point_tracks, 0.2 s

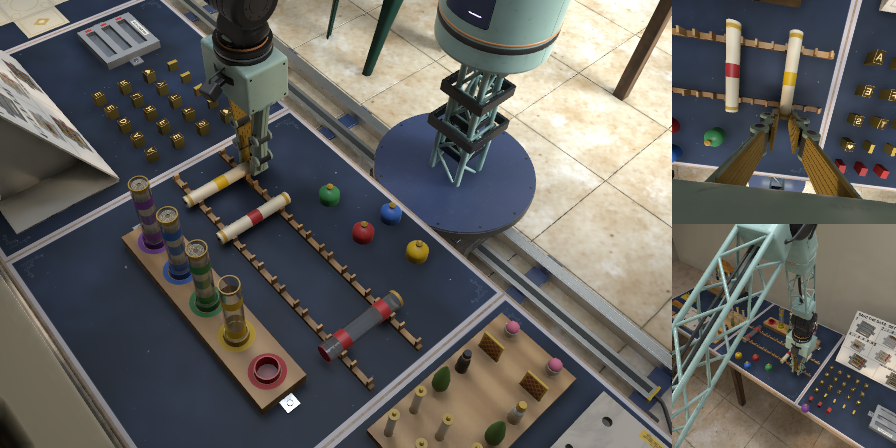R -149 -120 1166, -4 61 79, -66 -61 44, 20. Base. Camera 896, 5 -61 -79
0: (247.7, 106.2, 1.071)
1: (258.8, 162.6, 1.157)
2: (245.4, 150.1, 1.175)
base: (0.000, 0.000, 0.000)

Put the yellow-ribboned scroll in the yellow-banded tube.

0: (247.6, 106.2, 1.071)
1: (257.1, 161.1, 1.159)
2: (246.9, 151.5, 1.173)
